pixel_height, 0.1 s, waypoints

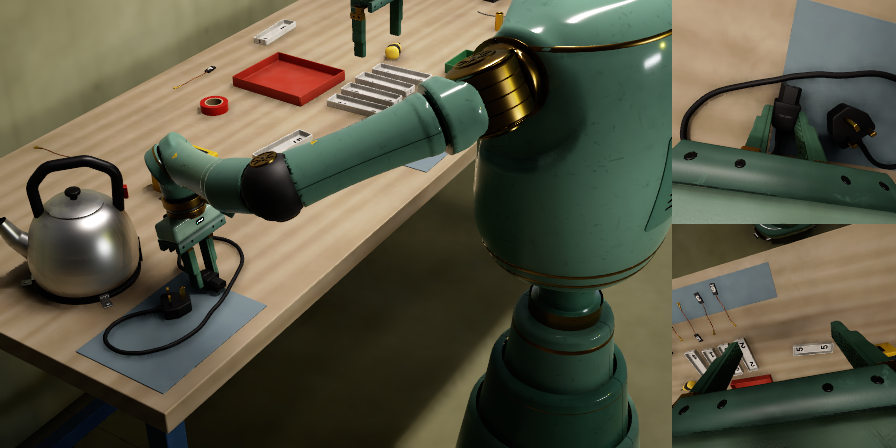R 60 741 1789, 0 100 0, -57 0 -82, 110. L -243 984 1387, 14 98 -9, -58 1 -81, 28. Base. Camera 1006, -1 54 84, 100 2 0

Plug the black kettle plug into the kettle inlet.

R377038264 L201268028500519500472 B500500500
